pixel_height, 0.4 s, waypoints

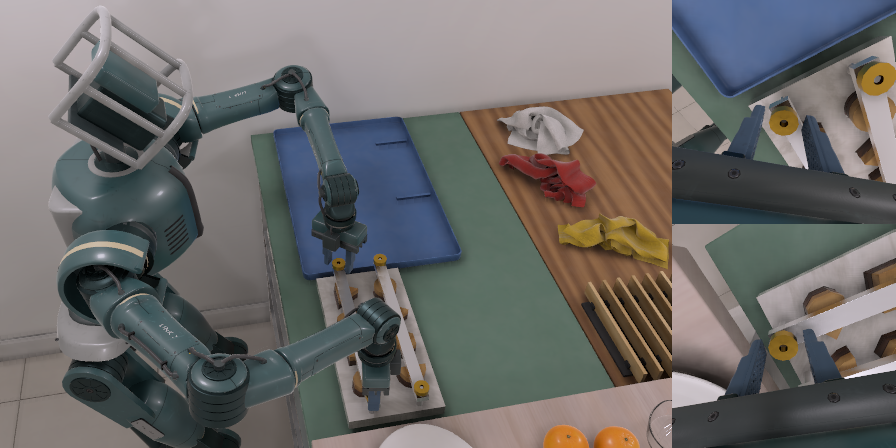R 75 1153 781, 0 100 0, 1 0 100, 42. L 11 1151 1118, -1 100 0, 87 1 -49, 42. Base. Camera 1239, 0 68 73, 100 0 0

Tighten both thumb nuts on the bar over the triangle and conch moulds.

R372392087500500501474 L338262088500500500474 B500500500
